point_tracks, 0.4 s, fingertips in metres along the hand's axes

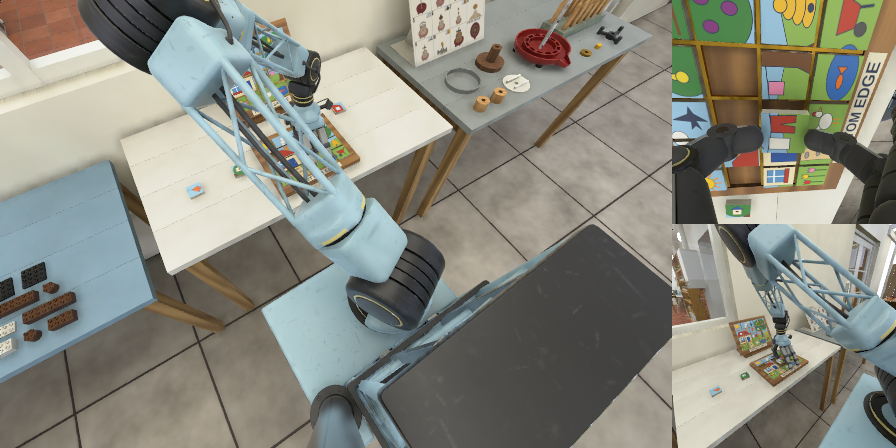R -101 -255 981, -4 58 81, 53 70 -48, 39, tips 0 -32 158, 30 114 166, 0 30 160, -30 113 166. Camera 803, 0 -46 -89
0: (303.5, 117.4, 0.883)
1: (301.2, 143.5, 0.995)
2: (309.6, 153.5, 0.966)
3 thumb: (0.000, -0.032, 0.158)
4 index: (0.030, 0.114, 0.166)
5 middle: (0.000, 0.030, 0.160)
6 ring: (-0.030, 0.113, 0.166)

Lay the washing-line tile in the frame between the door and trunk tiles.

0: (303.9, 119.9, 0.891)
1: (302.6, 146.8, 0.999)
2: (308.9, 154.2, 0.978)
3 thumb: (0.000, -0.031, 0.157)
5 middle: (0.000, 0.027, 0.159)
